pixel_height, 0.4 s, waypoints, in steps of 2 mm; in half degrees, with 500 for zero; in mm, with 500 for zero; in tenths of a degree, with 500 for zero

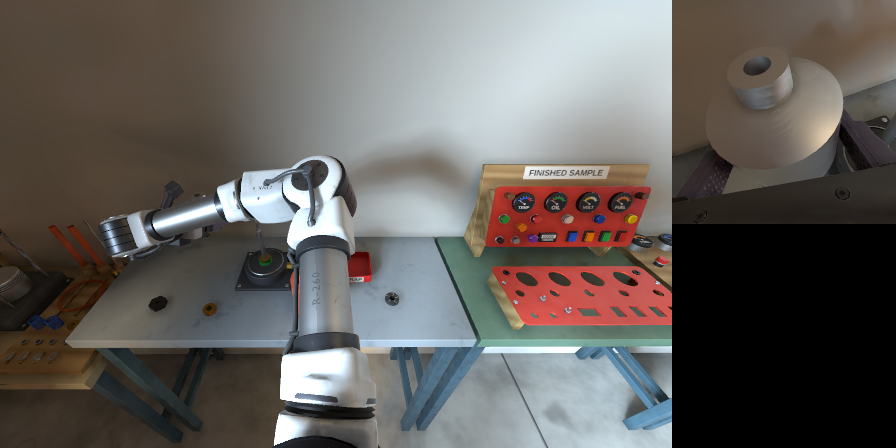R -336 421 542, 14 50 85, 99 -1 -16, 89. Base. Camera 1471, 0 63 78, 100 0 0

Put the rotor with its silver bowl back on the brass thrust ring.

R234201552500500500489 B500500500
